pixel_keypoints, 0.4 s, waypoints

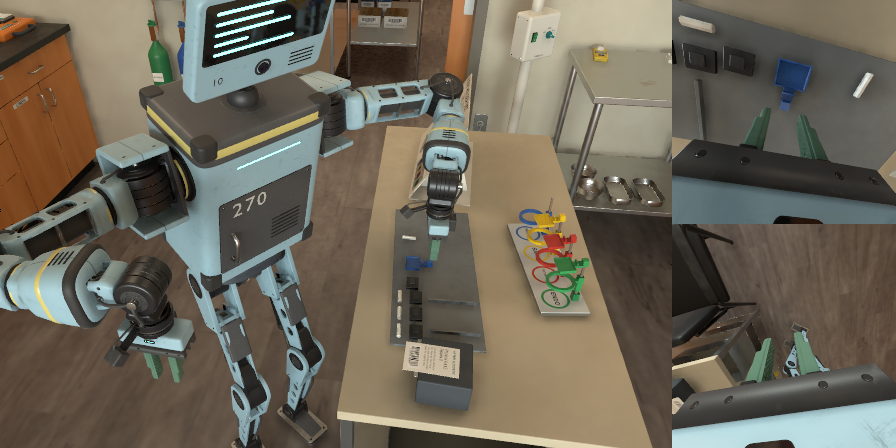R -297 261 963, 0 80 60, -98 -12 16, 29. L 258 69 1443, 0 80 61, 11 -60 79, 37. Base. Camera 992, -1 -80 -60

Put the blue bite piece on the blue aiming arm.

R319649499345722500319715500 L601484501595528500596549500 B500500500
